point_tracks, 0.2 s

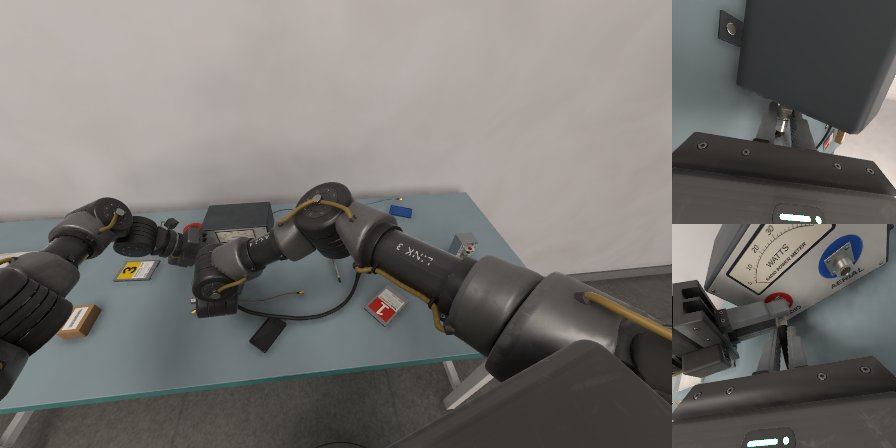R -314 116 706, -37 -15 91, 86 30 40, 11. L -322 90 735, 63 29 72, 72 -56 -40, 19. Base. Head -22 43. Camera 618, 0 -73 -68
0: (218.7, 280.9, 0.597)
1: (214.4, 263.8, 0.700)
2: (226.2, 266.5, 0.713)
10: (176.9, 244.7, 0.648)
11: (225.7, 250.9, 0.727)
12: (218.3, 258.0, 0.742)
base: (0.000, 0.000, 0.000)
head: (-0.383, 0.750)

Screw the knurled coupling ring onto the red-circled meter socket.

0: (219.2, 280.1, 0.599)
1: (217.1, 263.5, 0.705)
2: (224.7, 265.3, 0.713)
10: (185.0, 238.7, 0.637)
11: (226.0, 252.6, 0.730)
12: (218.1, 256.5, 0.737)
